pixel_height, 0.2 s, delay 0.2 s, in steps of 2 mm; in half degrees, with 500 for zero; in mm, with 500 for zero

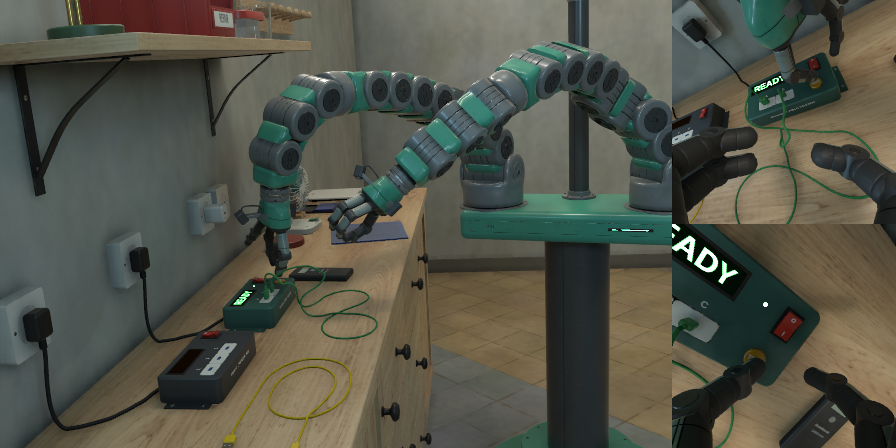R -161 403 1449, -12 98 17, -49 -20 85, 71, tips 0 -24 146, 12 103 128, -12 25 147. L -21 335 1372, -78 62 -7, 30 47 83, 40, tips 0 29 130, 12 -28 131, -12 -28 131. Camera 1279, -2 22 98, 100 8 0

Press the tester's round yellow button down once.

R273267434500500500501t500500500i500500500m500500500 L338236472t500499500i500500500m500500500
